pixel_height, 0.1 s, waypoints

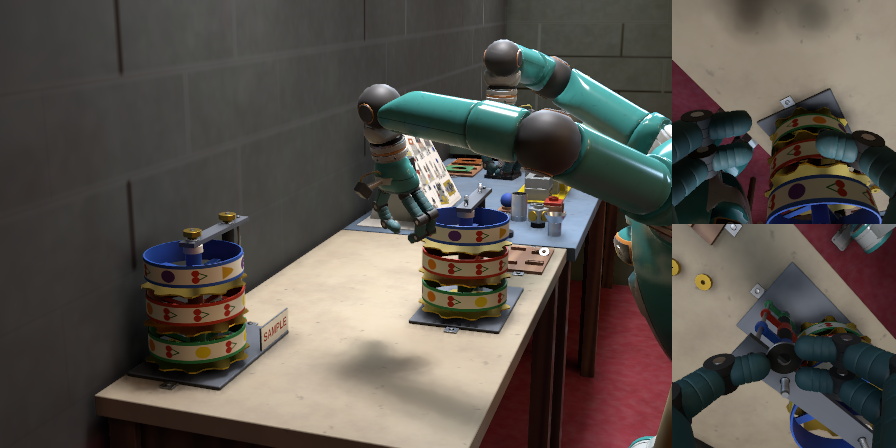R 326 349 1777, 0 100 0, 43 0 -90, 15, tips 0 -18 130, 12 15 131, -12 15 130. L 118 393 1478, 21 97 16, -58 0 81, 41, tips 0 29 130, 12 -28 131, -12 -28 131. Base. Camera 597, 0 24 97, 100 1 0

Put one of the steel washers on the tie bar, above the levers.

R489172256500507500485t500503499i500497499m500497498 L406235204500500500501t500500500i500500500m500499500 B500500500
